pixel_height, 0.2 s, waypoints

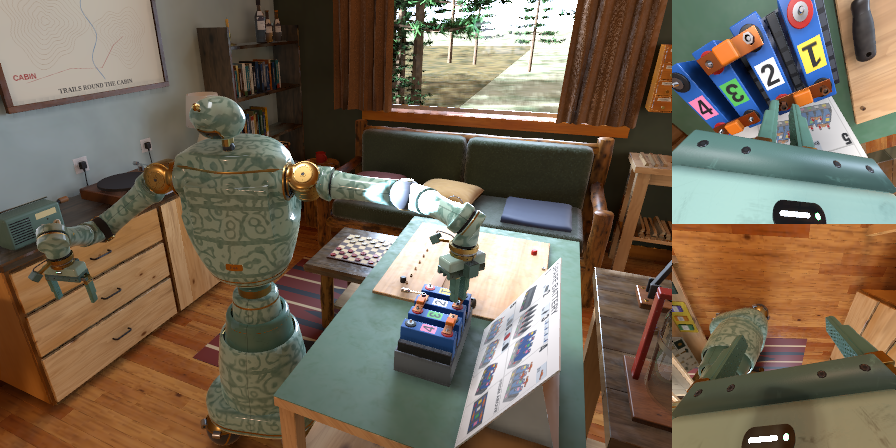R -814 754 1164, 1 100 9, -98 0 17, 110. L 299 646 970, 0 100 1, 90 -1 44, 16. Base. Camera 802, -1 41 91, 100 2 0

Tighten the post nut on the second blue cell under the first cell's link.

R075295048500500500500 L457295155499445500500 B500500500
